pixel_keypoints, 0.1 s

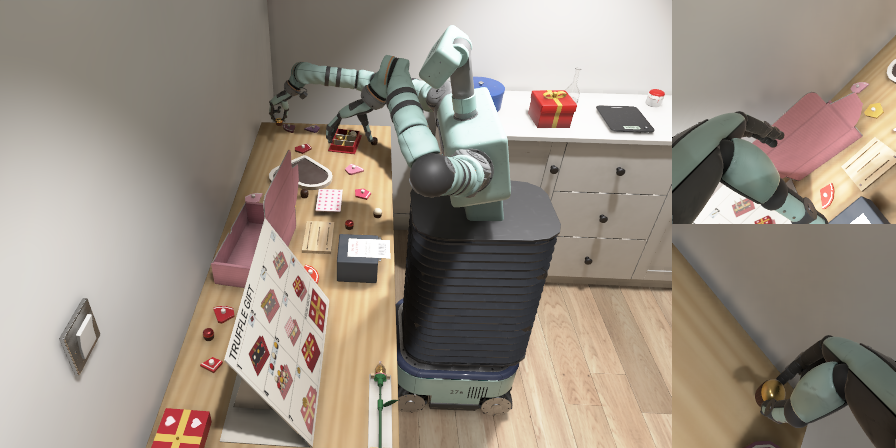R -215 -399 2162, -1 79 61, -100 2 -4, 11, tips 13 23 105, 13 57 105, 6 37 57. L 36 -217 1434, 0 79 61, 100 3 -4, 81, tips 13 10 103, 18 -89 104, 3 -90 105. Base. Camera 1874, 0 -79 -61

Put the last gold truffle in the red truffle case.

R455293497459337498454338497t500507498i501493498m500500498 L514304500 B500500500
